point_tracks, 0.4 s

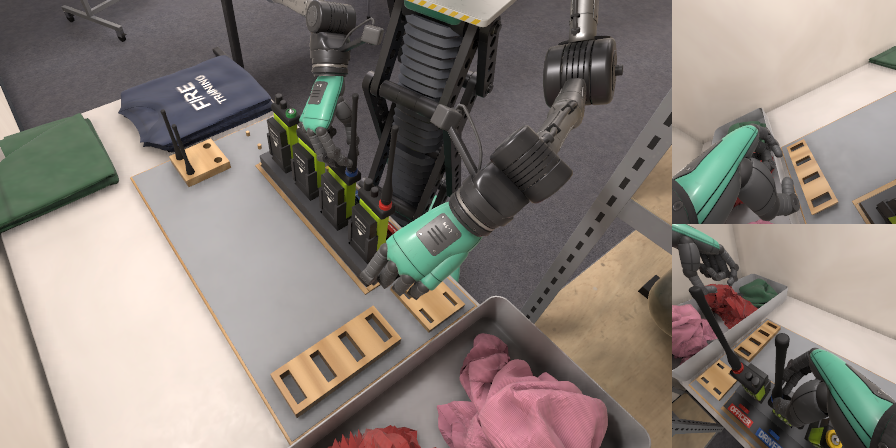R 22 -120 796, 45 68 57, -64 70 -32, 10, tips 14 34 124, 23 60 125, 5 58 125, -10 41 57, -21 41 52. L 77 58 608, -16 43 89, 81 -46 36, 18, tips 17 -24 107, 17 -70 108, 6 -43 74, -10 -40 66, -22 -39 60. Base. Camera 786, 0 -62 -79
0: (315.1, 96.7, 0.727)
1: (353.2, 148.9, 0.801)
2: (342.4, 159.9, 0.791)
3: (0.014, 0.034, 0.124)
4: (0.023, 0.060, 0.125)
5: (0.005, 0.058, 0.125)
6: (-0.010, 0.041, 0.057)
7: (-0.021, 0.041, 0.052)
10: (421.4, 229.5, 0.501)
11: (403.0, 259.6, 0.615)
12: (381.2, 273.7, 0.601)
13: (0.017, -0.024, 0.107)
14: (0.017, -0.070, 0.108)
15: (0.006, -0.043, 0.074)
16: (-0.010, -0.040, 0.066)
17: (-0.022, -0.039, 0.060)
base: (0.000, 0.000, 0.000)

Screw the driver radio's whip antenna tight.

0: (338.4, 84.3, 0.748)
1: (355.2, 153.5, 0.795)
2: (344.0, 155.1, 0.798)
3: (0.018, 0.050, 0.118)
4: (0.022, 0.051, 0.121)
5: (0.005, 0.049, 0.121)
6: (-0.011, 0.042, 0.056)
7: (-0.021, 0.041, 0.051)
10: (421.6, 229.9, 0.501)
11: (403.2, 259.9, 0.615)
12: (381.2, 274.1, 0.601)
13: (0.017, -0.023, 0.107)
14: (0.017, -0.070, 0.107)
16: (-0.010, -0.040, 0.065)
17: (-0.021, -0.039, 0.059)
